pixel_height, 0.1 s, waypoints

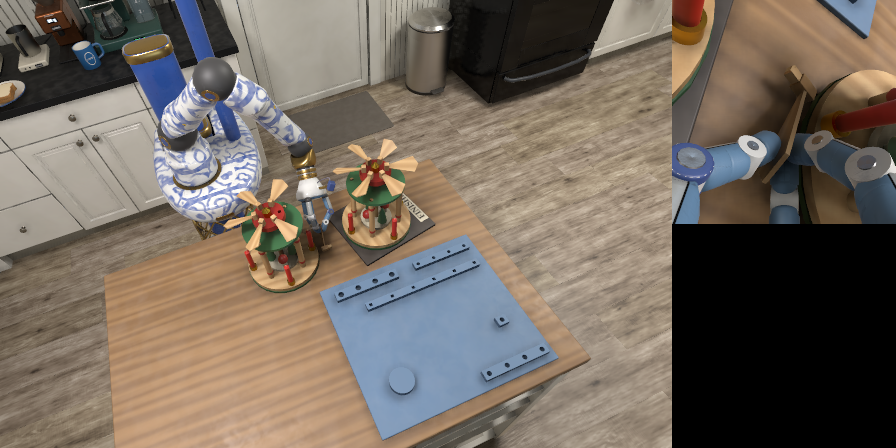R -135 994 757, 16 69 -71, -93 -13 -34, 0, tips 0 -11 146, 6 4 145, -5 4 145. Base. Camera 1033, -7 79 61, 100 8 0

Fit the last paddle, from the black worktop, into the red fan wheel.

R313210071500501500499t500509496i489493493m510494494 B500500500
